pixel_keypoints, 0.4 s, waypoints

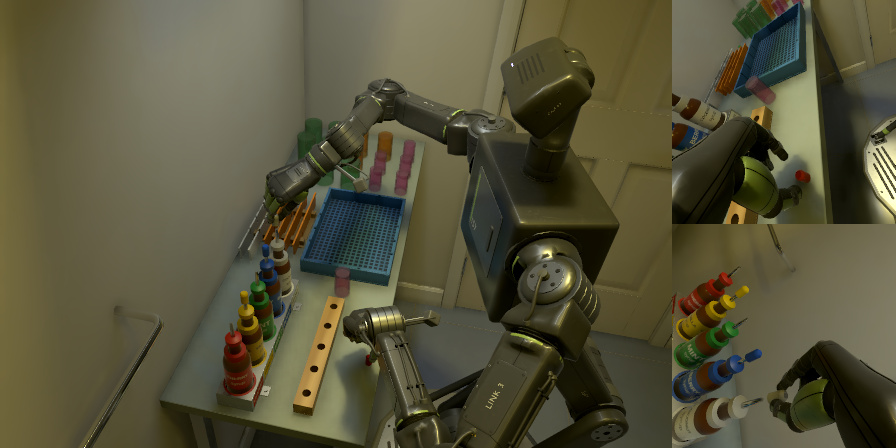R -128 -15 1209, -40 64 66, -73 21 -65, 2, tips 15 35 124, 16 59 126, 7 45 64, -10 41 58, -22 41 52. L 72 263 1195, -2 77 64, 23 62 -75, 20, tips 15 -22 124, 15 -72 126, 6 -44 74, -10 -40 66, -21 -39 60. Base. Camera 1021, 2 -77 -64

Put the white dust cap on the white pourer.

R459431500442488497437490501t501508498i501493498m500500500r500500500l501499501 L536626501536696499530670503t500500500i500500500m500500499r500500500l500500500 B500500500
